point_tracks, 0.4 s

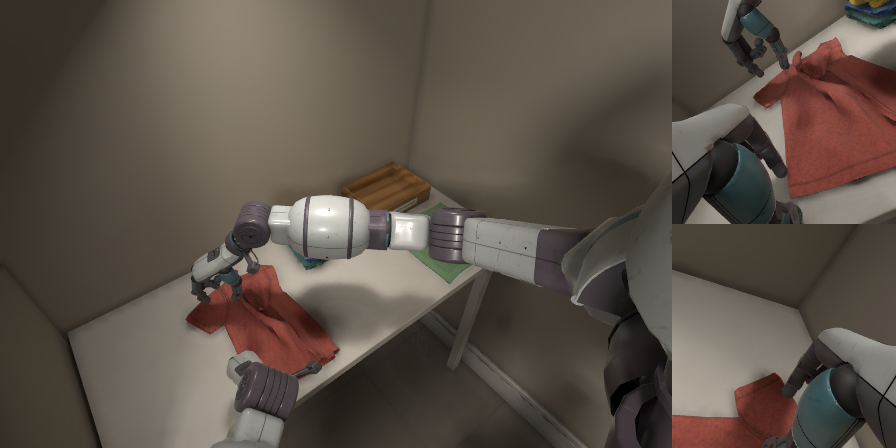R -296 185 1054, 0 74 67, -100 5 -6, 33, tips 21 20 154, 22 92 155, 9 55 93. L -174 369 903, 0 73 68, 65 52 -55, 20, tips 21 -30 154, 23 -86 155, 9 -54 93. Base. Camera 1701, -2 -73 -68
0: (209.0, 263.7, 0.973)
1: (229.2, 294.9, 1.055)
2: (207.9, 296.2, 1.052)
3: (0.021, 0.020, 0.154)
4: (0.022, 0.092, 0.155)
5: (0.009, 0.055, 0.093)
10: (247.7, 364.8, 0.821)
11: (260.5, 398.9, 0.892)
12: (250.4, 385.2, 0.914)
13: (0.021, -0.030, 0.154)
14: (0.023, -0.086, 0.155)
15: (0.009, -0.054, 0.093)
base: (0.000, 0.000, 0.000)

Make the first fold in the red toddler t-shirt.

0: (200.1, 267.6, 0.965)
1: (218.0, 299.3, 1.046)
2: (203.4, 298.7, 1.047)
3: (0.022, 0.033, 0.152)
4: (0.024, 0.077, 0.153)
5: (0.009, 0.054, 0.091)
10: (247.6, 364.9, 0.821)
11: (260.5, 399.0, 0.892)
12: (250.4, 385.3, 0.915)
13: (0.022, -0.030, 0.154)
14: (0.022, -0.087, 0.155)
